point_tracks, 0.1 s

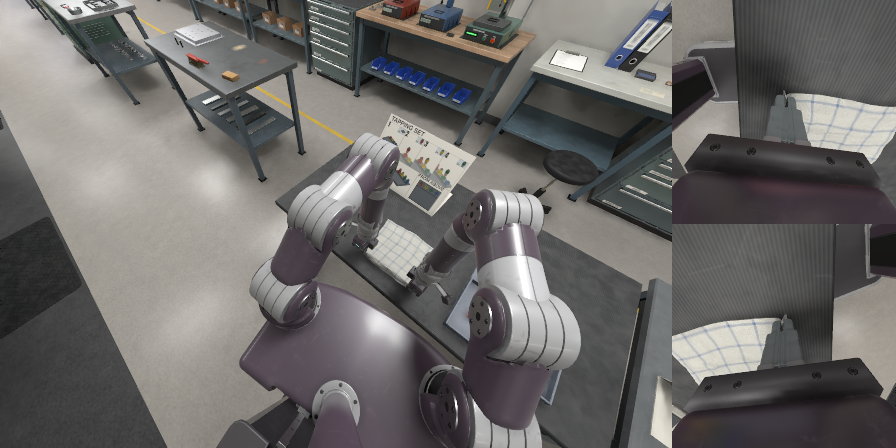R 278 230 807, 0 53 85, -69 61 -38, 2. L 107 101 889, 0 54 84, 69 -61 39, 2. Base. Camera 845, 0 -53 -85
0: (423.4, 276.1, 0.705)
1: (414.0, 284.7, 0.811)
2: (410.5, 289.2, 0.803)
10: (365.4, 233.4, 0.788)
11: (363.7, 246.5, 0.894)
12: (360.1, 250.2, 0.885)
base: (0.000, 0.000, 0.000)

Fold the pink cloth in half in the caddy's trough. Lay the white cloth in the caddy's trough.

0: (427.7, 271.7, 0.687)
1: (417.6, 281.1, 0.794)
2: (414.1, 285.7, 0.785)
10: (367.7, 228.7, 0.771)
11: (365.8, 242.6, 0.877)
12: (362.0, 246.4, 0.868)
